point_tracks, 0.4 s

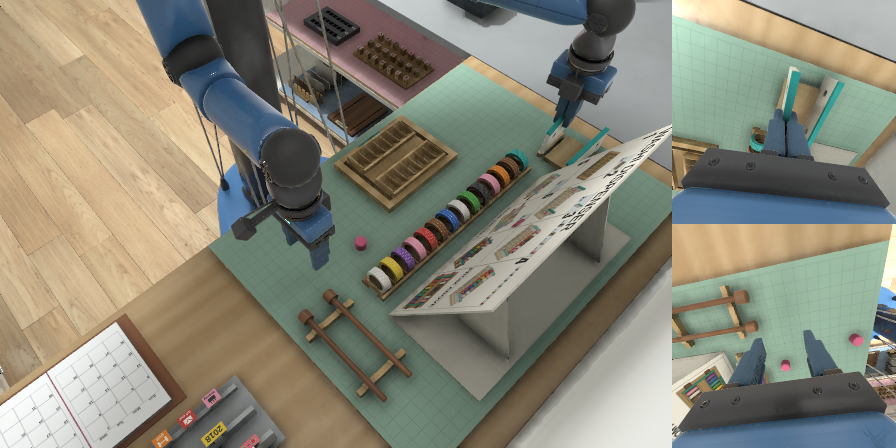R -47 39 848, 5 55 83, -67 -60 43, 54. L 433 -203 991, 6 56 83, 75 52 -41, 7. Base. Camera 832, -5 -55 -83
0: (298.3, 204.2, 0.748)
1: (321.2, 261.6, 0.832)
2: (291.5, 233.3, 0.864)
10: (584.7, 64.6, 0.892)
11: (570.3, 118.9, 0.986)
12: (557.1, 112.7, 0.997)
base: (0.000, 0.000, 0.000)

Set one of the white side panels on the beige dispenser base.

0: (298.6, 204.5, 0.748)
1: (321.5, 261.8, 0.832)
2: (291.7, 233.5, 0.864)
10: (557.5, 63.0, 0.875)
11: (547.0, 116.5, 0.971)
12: (535.8, 114.0, 0.978)
